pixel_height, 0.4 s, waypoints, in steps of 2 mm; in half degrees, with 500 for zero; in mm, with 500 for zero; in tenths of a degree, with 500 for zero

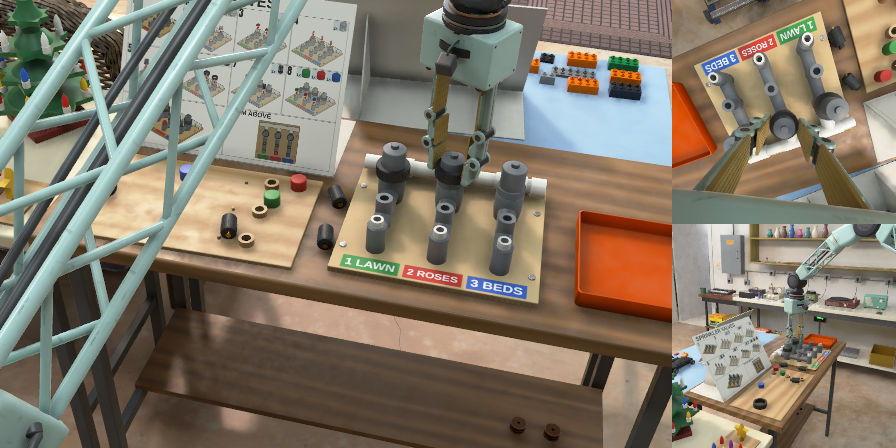R 207 757 1088, 0 100 0, -74 0 67, 53. Base. Camera 1662, 2 63 77, 100 -3 0

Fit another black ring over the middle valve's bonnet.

R452164448500500500495 B500500500
